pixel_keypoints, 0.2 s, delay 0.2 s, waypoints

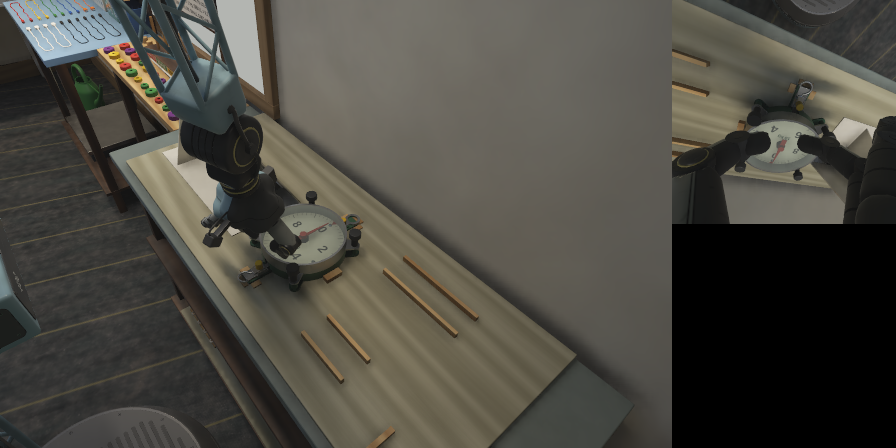R -133 33 815, 7 54 84, -83 -44 35, 32, tips 0 -28 158, 30 122 160, 0 27 160, -30 124 157. Camera 722, 1 -72 -69

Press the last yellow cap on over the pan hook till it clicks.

R444422442470516420433487441t500482516i500504496m500515514r500499501
